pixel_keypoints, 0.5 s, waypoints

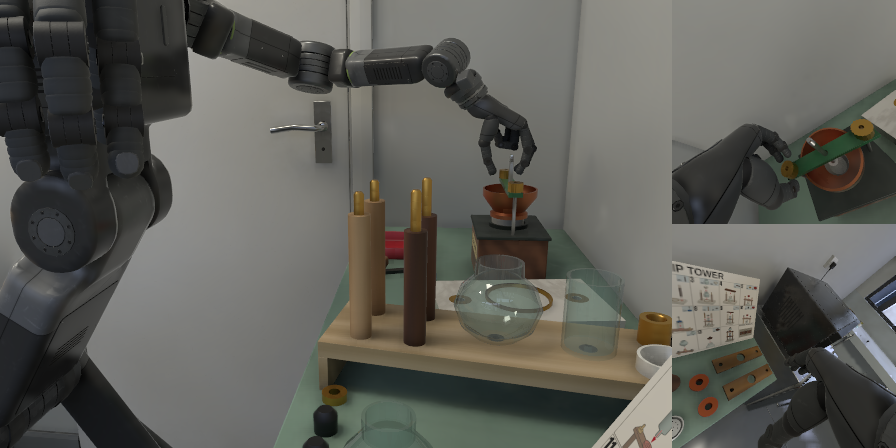R -110 -43 277, 2 96 27, 36 24 -90, 96, tips 15 -12 123, 21 106 124, 4 106 125, -13 107 122, -28 104 102. L 316 -107 1074, 7 95 29, -100 5 8, 33, tips 17 -23 124, 24 -71 126, 6 -72 125, -9 -39 63, -21 -39 57. Base. Camera 377, -3 -96 -26

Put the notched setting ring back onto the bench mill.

R236071499 L668240468648344471685341466t498507500i500493500m500494500r499499502l500500502 B500500500
